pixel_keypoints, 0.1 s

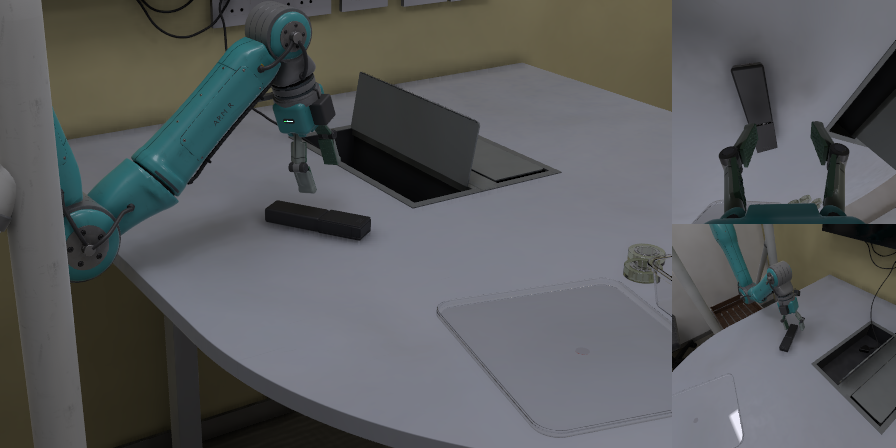R -25 -78 1603, 24 81 53, 44 -58 69, 67. Camera 1398, 1 -92 -40

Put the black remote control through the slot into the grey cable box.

R457326483467456483491407485
